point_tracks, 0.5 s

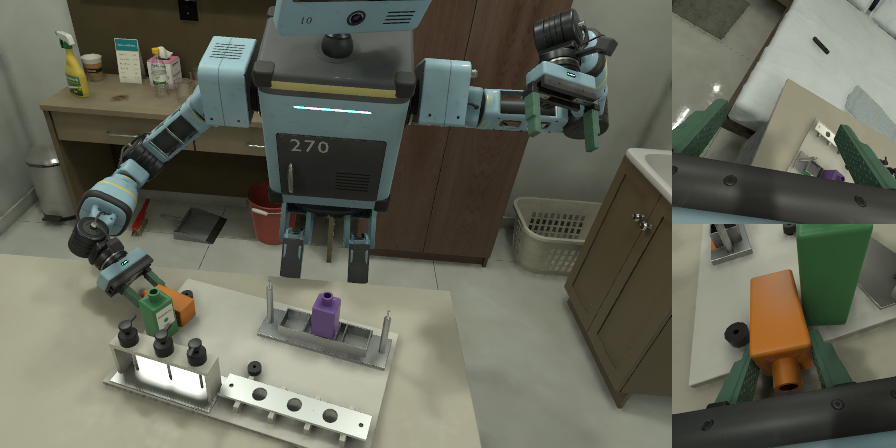R -396 170 1055, 74 67 -1, -43 47 -77, 49. L 388 -149 810, -9 95 -29, -94 -17 -28, 110. Base. Camera 807, 6 -81 -58
0: (116.7, 263.3, 1.056)
1: (167.4, 290.7, 1.081)
2: (145.1, 309.0, 1.028)
10: (559.2, 74.6, 0.844)
11: (531.2, 126.7, 0.791)
12: (592.9, 143.6, 0.828)
base: (0.000, 0.000, 0.000)

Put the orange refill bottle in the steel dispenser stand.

0: (115.7, 259.0, 1.049)
1: (165.9, 287.5, 1.072)
2: (145.0, 304.3, 1.023)
10: (559.2, 74.5, 0.844)
11: (531.2, 126.6, 0.791)
12: (593.0, 143.5, 0.828)
